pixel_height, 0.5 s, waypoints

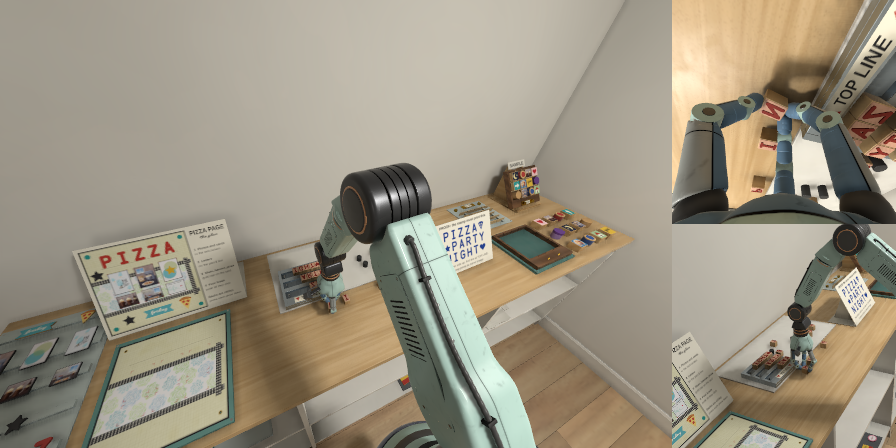R -18 711 458, 0 100 0, -16 0 99, 20, tips 0 -34 146, 8 6 147, -8 6 147. Base. Camera 736, 0 62 79, 100 0 0

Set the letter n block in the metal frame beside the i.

R330297047500500500485t500508498i498496498m502494497
